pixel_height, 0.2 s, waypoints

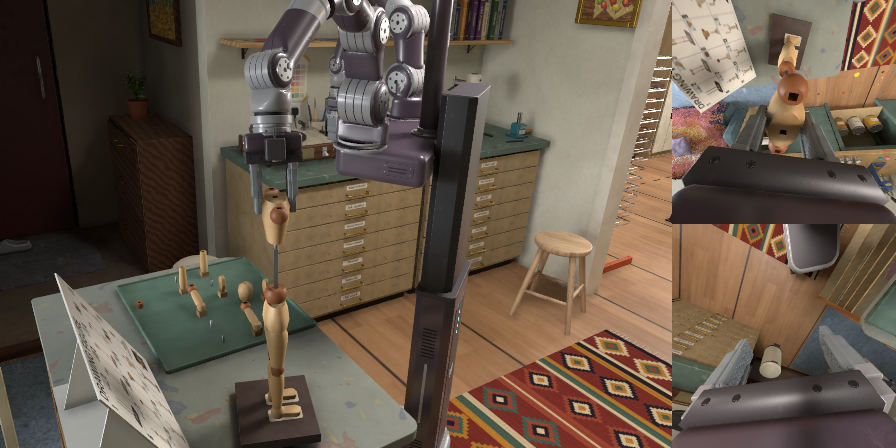R 26 440 1835, 0 100 0, -38 0 -92, 94. L -90 344 895, 7 97 -25, 97 -1 23, 47. Base. Camera 799, 2 39 92, 100 -4 0

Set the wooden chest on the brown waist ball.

R337132359500500500500 L274210445500499500494 B500500500
